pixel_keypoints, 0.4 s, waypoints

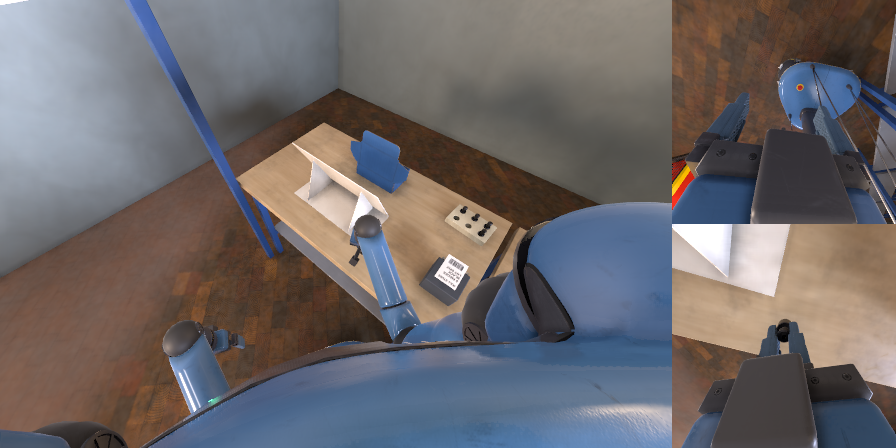R 104 87 861, 7 34 94, 96 25 -16, 17. L -340 380 697, 0 56 83, 96 -24 16, 94. Base. Head -17 56. Camera 839, 0 -56 -83

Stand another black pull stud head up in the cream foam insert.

R529514478525528479529530482 L370677500 B500500500 E501500
